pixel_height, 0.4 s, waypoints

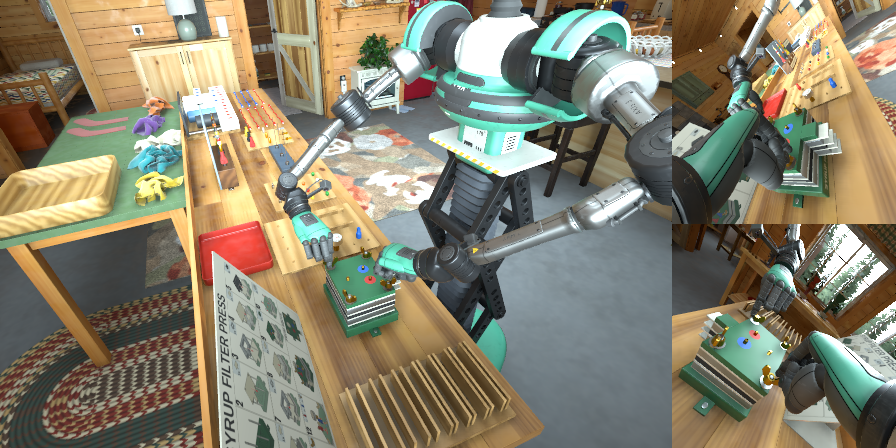R -53 597 670, 18 94 -29, 49 -34 -80, 0, tips 21 44 80, 18 48 124, 6 43 75, -10 40 66, -22 39 60. L 94 598 616, -25 94 23, 65 34 -68, 0, tips 21 -44 80, 17 -47 124, 7 -44 74, -10 -40 66, -22 -38 60. Base. Camera 719, -3 58 81, 100 5 0

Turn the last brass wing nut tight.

R322261118500500500500t500500500i500501500m500500500r500499501l500500501 L394279117500500500500t501500501i500501499m500500500r500500500l500500501 B500500500
